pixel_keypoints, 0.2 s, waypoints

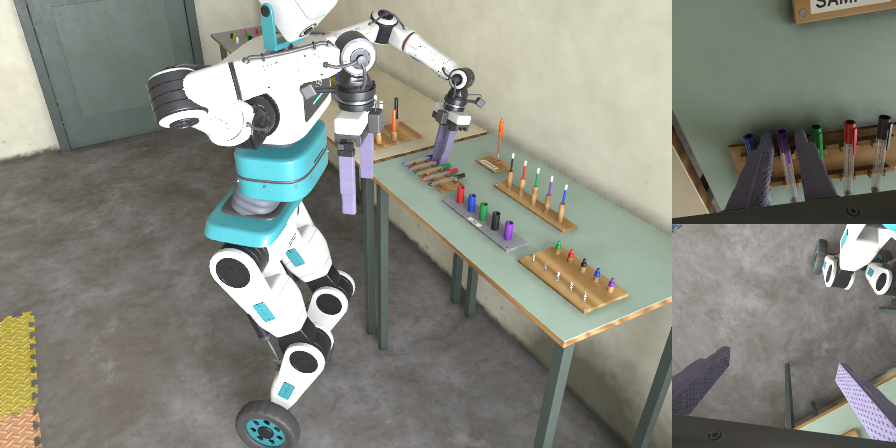R 43 -67 1147, 4 84 54, 27 -53 80, 128. L 323 -200 1897, -18 88 44, 42 48 -77, 26. Base. Camera 890, -4 -84 -54

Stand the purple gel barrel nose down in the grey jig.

R520359500 L611349500604406504599401496 B500500500
